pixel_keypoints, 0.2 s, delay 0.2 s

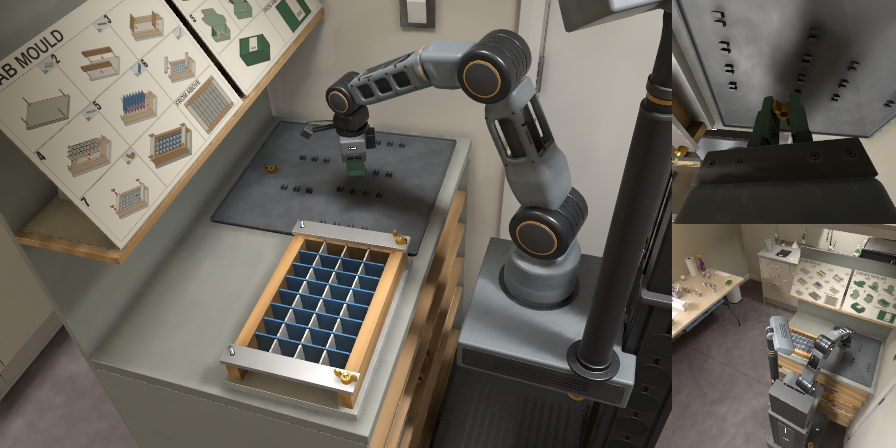R 45 -127 1420, 11 74 67, 2 -67 74, 16. Base. Camera 968, -10 -74 -67

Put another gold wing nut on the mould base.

R484369449491442456491434448 B500500500
